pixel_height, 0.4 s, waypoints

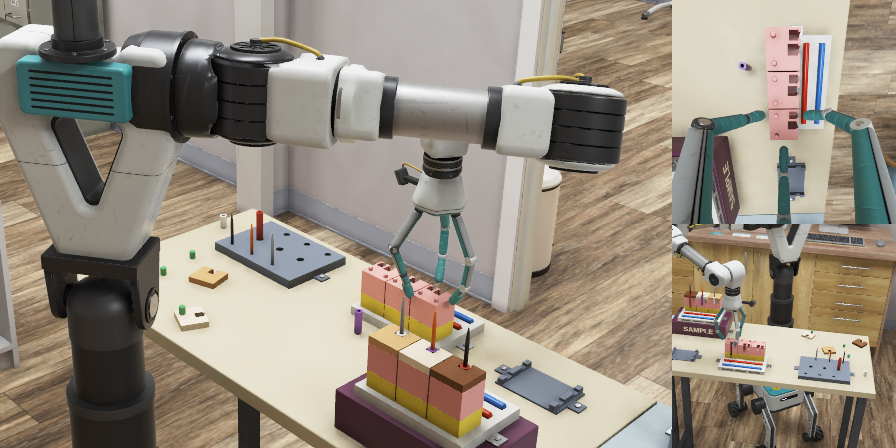R 180 803 1478, 1 100 1, 97 -1 24, 67, tips 0 -39 200, 34 20 199, -34 20 200. Base. Camera 902, 1 42 91, 100 -3 0

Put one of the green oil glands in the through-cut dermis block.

R400258147500522500474t500514500i489493500m513493500 B500500500
